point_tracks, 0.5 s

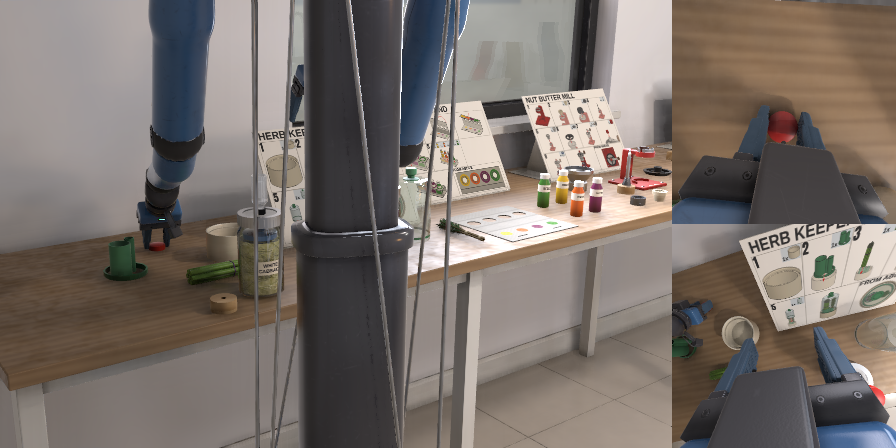R -64 -252 1858, -26 69 68, 88 -13 47, 72. L -432 40 1959, -23 65 73, 92 -11 38, 37. Base. Camera 597, 0 -96 -27
0: (319.7, 69.3, 1.776)
1: (288.6, 113.7, 1.836)
2: (324.6, 111.0, 1.879)
10: (159.0, 206.7, 1.871)
11: (167.2, 238.3, 1.970)
12: (143.3, 241.0, 1.948)
base: (0.000, 0.000, 0.000)

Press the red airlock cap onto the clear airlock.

10: (168.4, 175.7, 1.796)
11: (175.8, 212.3, 1.887)
12: (167.0, 212.6, 1.884)
